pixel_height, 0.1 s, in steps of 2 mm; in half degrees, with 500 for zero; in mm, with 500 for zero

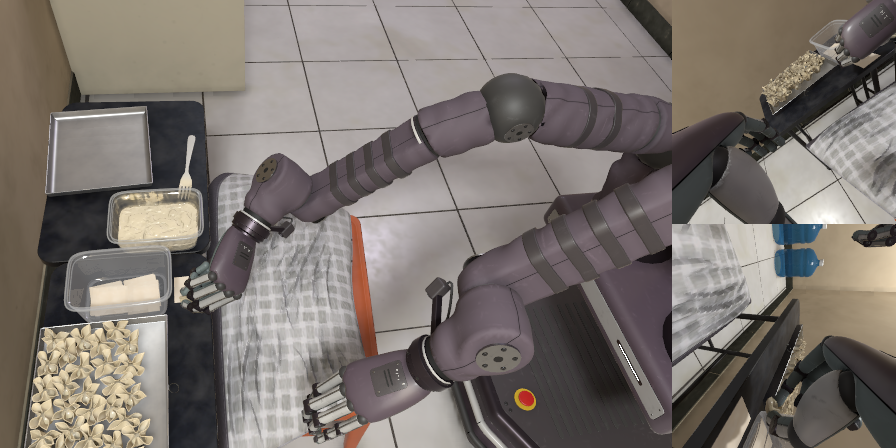R -146 823 454, -77 62 -15, 19 0 -98, 0, tips 15 31 139, 15 52 141, 7 34 77, -9 32 68, -22 32 61. L 128 740 260, 0 100 0, 98 0 19, 114, tips 15 24 137, 21 -109 141, 4 -109 141, -13 -110 136, -28 -111 118. Camera 1360, 10 79 60, 99 -12 0

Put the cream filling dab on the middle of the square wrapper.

R183282266500500500500t500500499i500498499m500500500r500500500l500500500 L361401310500500500500
